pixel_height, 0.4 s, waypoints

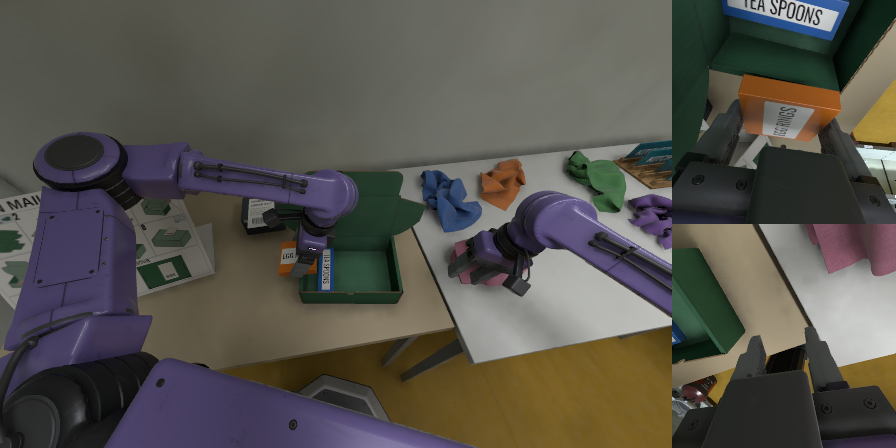R 286 490 248, -23 97 5, 95 24 -19, 44. L -87 484 293, -39 92 -1, 3 1 -100, 82. Base. Head 13 52. Camera 617, 0 78 62, 100 0 0

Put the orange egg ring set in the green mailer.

R464273126500500500500 L345251126500503502496 B500500500 E497499
